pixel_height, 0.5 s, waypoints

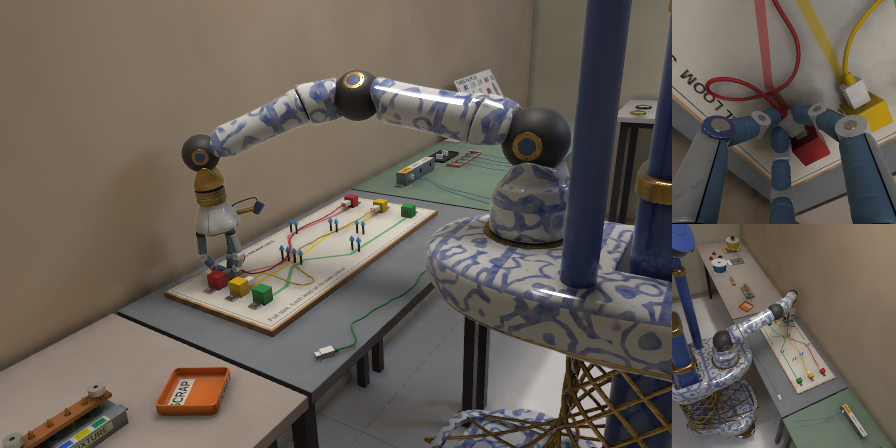R -260 508 1061, 8 100 0, -18 1 -98, 12, tips 0 -12 145, 15 9 147, -12 2 144. Base. Camera 547, -2 37 93, 100 6 0

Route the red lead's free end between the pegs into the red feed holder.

R226268038500500500488t500509496i485491492m510500496 B500500500
